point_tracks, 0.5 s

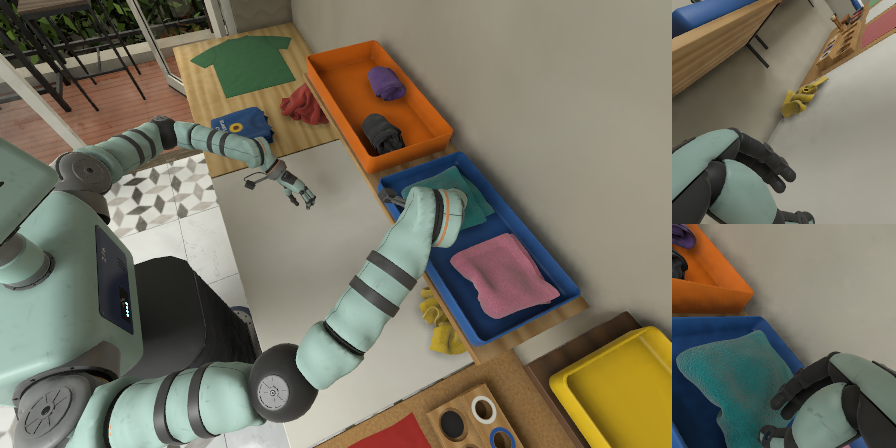R 199 -14 606, 4 36 93, 77 -61 20, 16, tips 13 27 104, 18 55 105, 3 56 105. L -103 -60 955, 20 63 75, -90 -18 40, 29, tips 12 -19 104, 18 -60 106, 3 -60 105. Base. Camera 1696, 1 -51 -86
0: (458.3, 186.8, 0.494)
1: (431.6, 221.6, 0.602)
2: (444.6, 210.3, 0.609)
3: (0.013, 0.027, 0.104)
4: (0.018, 0.055, 0.105)
5: (0.003, 0.056, 0.105)
10: (289.0, 173.7, 0.866)
11: (294.5, 202.1, 0.965)
12: (308.3, 204.5, 0.946)
13: (0.012, -0.019, 0.104)
14: (0.018, -0.060, 0.106)
15: (0.003, -0.060, 0.105)
base: (0.000, 0.000, 0.000)

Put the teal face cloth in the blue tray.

0: (457.3, 189.4, 0.522)
1: (430.5, 223.0, 0.629)
2: (443.4, 212.5, 0.637)
3: (0.012, 0.025, 0.105)
4: (0.018, 0.054, 0.106)
5: (0.003, 0.054, 0.105)
10: (288.9, 173.6, 0.866)
11: (294.5, 202.1, 0.965)
12: (308.2, 204.5, 0.946)
